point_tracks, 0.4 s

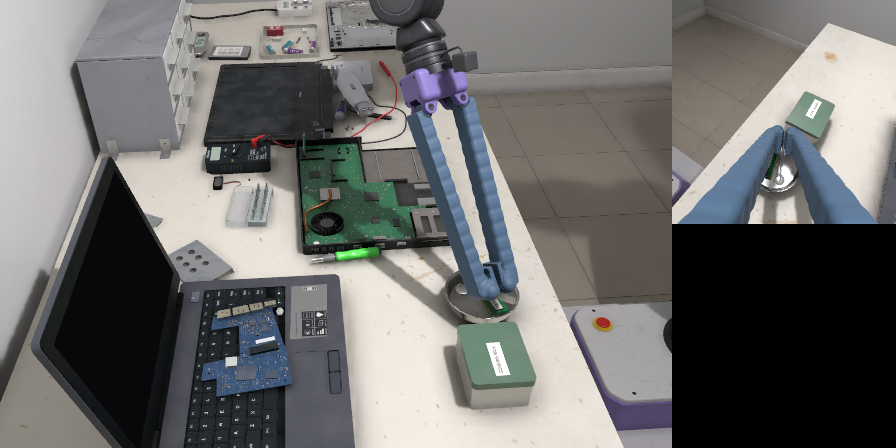R 219 78 965, 30 95 7, -88 30 -35, 2. Camera 748, -2 -78 -62
0: (466.1, 197.4, 0.956)
1: (496.2, 275.9, 0.969)
2: (483.8, 281.0, 0.961)

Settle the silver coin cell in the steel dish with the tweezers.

0: (466.0, 195.7, 0.971)
1: (491.2, 277.1, 0.963)
2: (478.2, 280.0, 0.959)
